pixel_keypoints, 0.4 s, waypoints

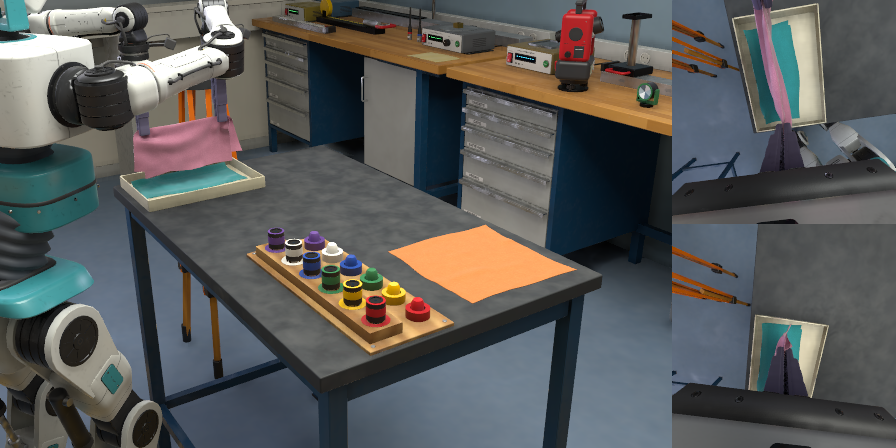R -287 -268 1930, 2 92 38, 53 32 -79, 3. L -456 -224 1833, 2 92 38, 53 32 -79, 3. Base. Camera 628, -2 -92 -39

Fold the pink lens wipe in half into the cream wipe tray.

R376265513378334514383338511 L298281514305357512302352515 B500500500
